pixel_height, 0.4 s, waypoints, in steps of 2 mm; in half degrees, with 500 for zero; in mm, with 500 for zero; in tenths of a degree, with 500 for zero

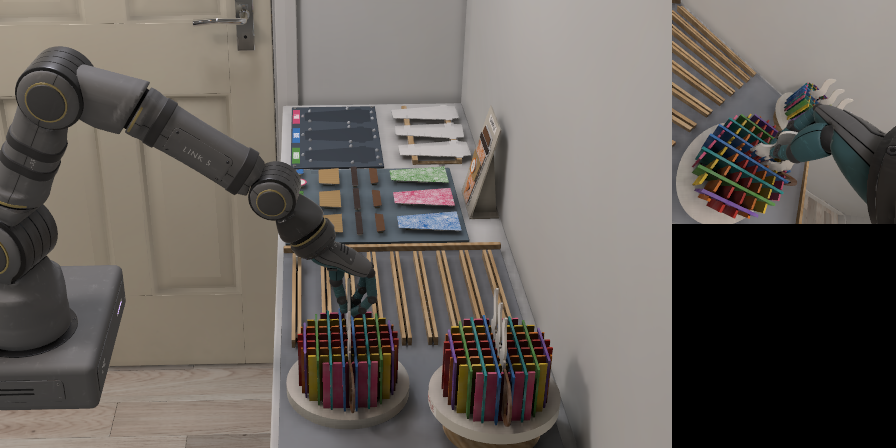R 17 850 1285, -3 100 3, 99 3 -9, 0, tips 13 32 106, 19 42 105, 4 46 104. Base. Camera 1811, 0 49 87, 100 0 0

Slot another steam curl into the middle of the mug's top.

R349318469500501500500t501509498i498494497m500498499 B500500500
